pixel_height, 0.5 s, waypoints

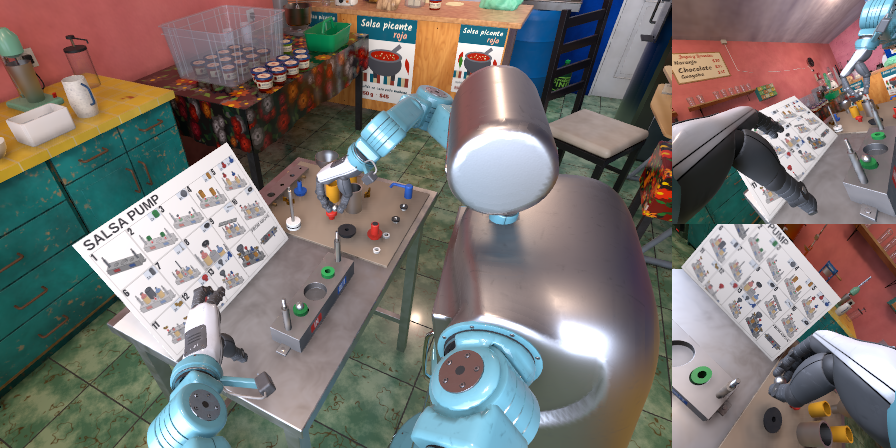R -20 560 745, 0 100 0, -93 0 38, 11, tips 16 33 124, 22 58 125, 4 60 125. L -197 555 415, 9 77 64, 40 56 -73, 96, tips 15 12 123, 21 -106 124, 4 -106 125. Base. Camera 730, -2 63 77, 100 3 0

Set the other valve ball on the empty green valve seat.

R326249118499482500489t502510497i499493498m499498499 L228323176 B500500500
